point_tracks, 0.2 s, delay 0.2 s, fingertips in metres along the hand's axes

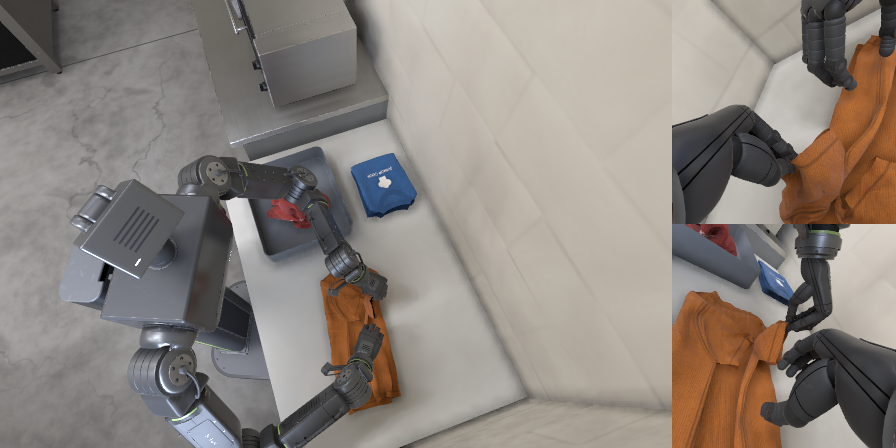R 82 329 1054, 12 24 96, 35 -92 18, 40, tips 13 13 104, 18 65 105, 3 66 105, -11 66 102, -23 67 92. L 114 213 1104, 11 39 92, -89 -38 27, 0, tips 10 -35 103, 19 -40 105, 3 -41 106, -11 -38 103, -23 -39 92. Base. Camera 1208, -5 -40 -92
0: (361.8, 341.8, 0.939)
1: (360.3, 349.1, 1.049)
2: (367.3, 328.6, 1.060)
3 thumb: (0.013, 0.013, 0.104)
4 index: (0.018, 0.065, 0.105)
5 middle: (0.003, 0.066, 0.105)
6 ring: (-0.011, 0.066, 0.102)
7 little: (-0.023, 0.067, 0.092)
10: (372.9, 285.5, 0.994)
11: (370.4, 293.4, 1.107)
12: (376.6, 296.3, 1.102)
13 thumb: (0.010, -0.035, 0.103)
14 index: (0.019, -0.040, 0.105)
15 middle: (0.003, -0.041, 0.106)
16 ring: (-0.011, -0.038, 0.103)
17 little: (-0.023, -0.039, 0.092)
base: (0.000, 0.000, 0.000)

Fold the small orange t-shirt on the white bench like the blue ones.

0: (361.7, 341.8, 0.939)
1: (360.3, 349.2, 1.049)
2: (367.3, 328.6, 1.060)
5 middle: (0.003, 0.065, 0.105)
6 ring: (-0.010, 0.066, 0.102)
7 little: (-0.023, 0.068, 0.092)
10: (349.7, 282.7, 1.022)
11: (352.2, 290.4, 1.134)
12: (358.1, 292.9, 1.128)
13 thumb: (0.021, -0.077, 0.070)
14 index: (0.013, -0.013, 0.087)
15 middle: (0.005, -0.025, 0.096)
17 little: (-0.023, -0.040, 0.092)
